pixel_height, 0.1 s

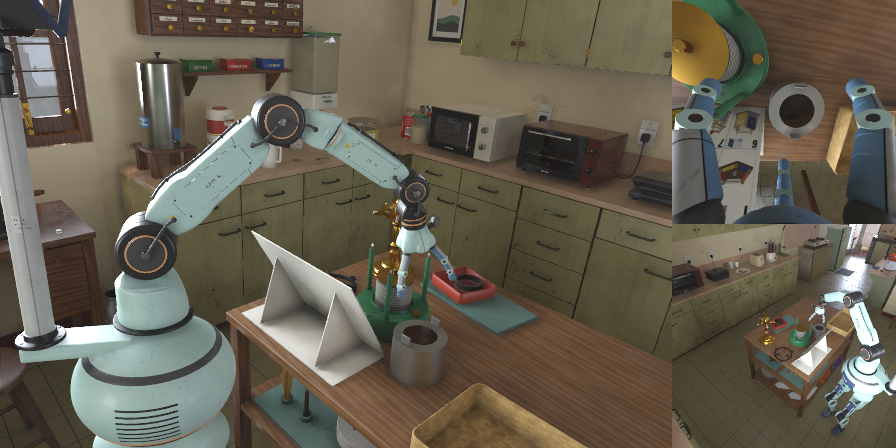R 242 601 1138, 20 98 8, 30 2 -95, 142, tips 0 -82 147, 71 41 147, -71 41 147. Base. Camera 846, 2 38 93, 100 -5 0

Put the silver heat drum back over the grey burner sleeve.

R423291221493500516500t500500500i500500500m500500500 B500500500
